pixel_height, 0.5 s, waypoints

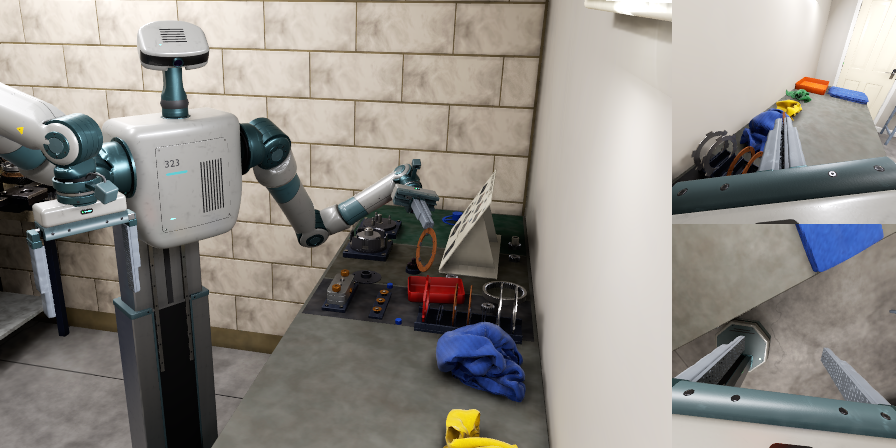R -394 465 933, 0 100 0, -75 0 -66, 128. L 256 592 1638, 15 23 -96, -95 -24 -20, 3. Base. Camera 880, 0 34 94, 100 -1 0

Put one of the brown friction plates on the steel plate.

R092295415 L399212248462446525497 B500500500
